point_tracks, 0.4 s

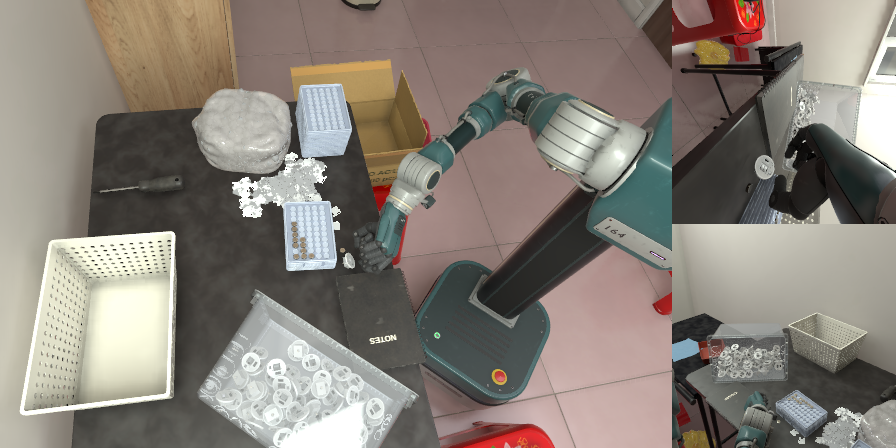R 42 67 1009, -83 40 40, 20 87 -45, 15, tips 17 26 107, 17 68 108, 6 44 74, -10 39 65, -22 39 59. Camera 949, 10 -49 -87
0: (403.3, 232.2, 0.961)
1: (352.7, 246.9, 1.017)
2: (356.2, 261.2, 1.001)
3: (0.017, 0.026, 0.107)
4: (0.017, 0.068, 0.108)
5: (0.006, 0.044, 0.074)
6: (-0.010, 0.039, 0.065)
7: (-0.022, 0.039, 0.059)

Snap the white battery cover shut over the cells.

0: (403.6, 231.6, 0.960)
1: (352.9, 246.2, 1.015)
2: (356.5, 260.7, 0.999)
4: (0.017, 0.067, 0.108)
6: (-0.010, 0.040, 0.066)
